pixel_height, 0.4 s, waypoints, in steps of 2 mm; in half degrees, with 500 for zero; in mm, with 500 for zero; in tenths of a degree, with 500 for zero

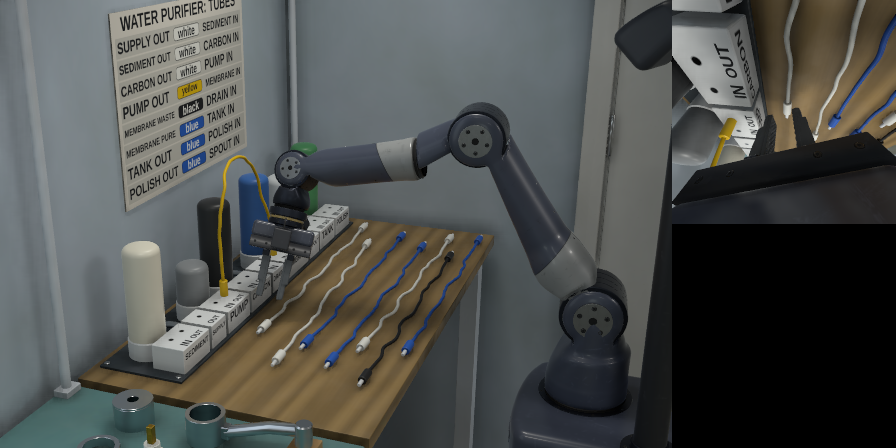R -121 665 1494, -22 90 -38, 97 21 -7, 26. Base. Camera 1526, 0 34 94, 100 0 0

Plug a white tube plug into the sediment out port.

R273295424463531484500 B500500500
